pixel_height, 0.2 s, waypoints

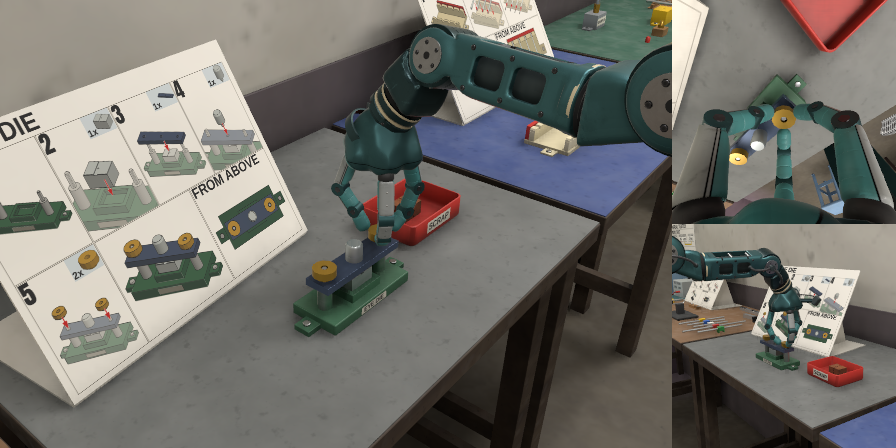R 56 467 768, 0 100 0, 89 0 -45, 28, tips 0 -22 150, 19 11 151, -20 11 151. Base. Camera 549, 0 52 86, 100 0 0

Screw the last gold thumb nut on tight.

R380224082499456500505t500497500i502501499m497501499 B500500500
